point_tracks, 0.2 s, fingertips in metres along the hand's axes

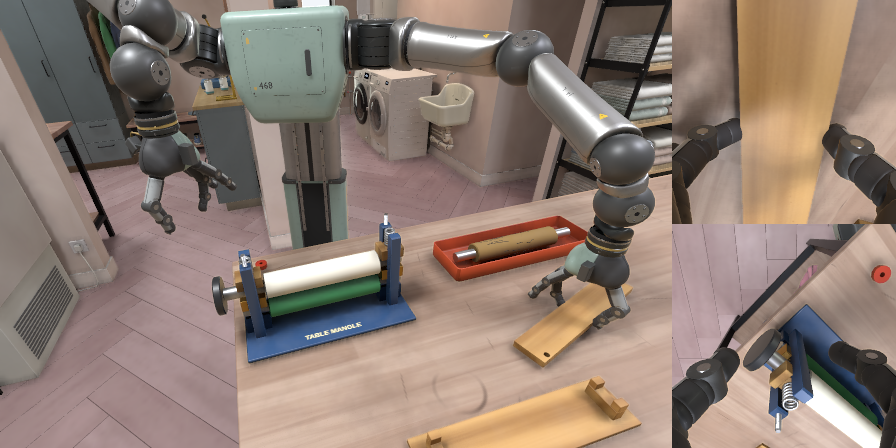R -268 -19 627, 5 85 52, 42 -49 76, 60, tips 0 -40 145, 23 101 131, 0 38 146, -23 102 129. L 472 166 680, 6 86 51, 54 40 -74, 50, tips 0 35 144, 23 -84 143, 0 -33 146, -23 -79 145. Base. Camera 544, -5 -85 -52
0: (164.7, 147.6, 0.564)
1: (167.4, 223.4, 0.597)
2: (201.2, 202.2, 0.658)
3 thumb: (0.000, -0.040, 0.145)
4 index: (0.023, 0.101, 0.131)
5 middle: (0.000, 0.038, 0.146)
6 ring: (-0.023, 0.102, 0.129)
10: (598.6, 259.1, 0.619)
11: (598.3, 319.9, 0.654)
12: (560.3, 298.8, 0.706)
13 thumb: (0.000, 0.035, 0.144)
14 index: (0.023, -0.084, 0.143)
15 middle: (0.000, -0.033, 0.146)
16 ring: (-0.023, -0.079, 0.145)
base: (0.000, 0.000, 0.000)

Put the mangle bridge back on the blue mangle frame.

0: (164.7, 147.5, 0.565)
1: (167.4, 223.3, 0.597)
2: (201.2, 202.0, 0.658)
4 index: (0.023, 0.103, 0.129)
10: (602.8, 245.6, 0.605)
11: (597.9, 306.2, 0.646)
12: (566.9, 289.8, 0.687)
13 thumb: (0.000, -0.001, 0.131)
14 index: (0.023, -0.083, 0.143)
15 middle: (0.000, 0.017, 0.122)
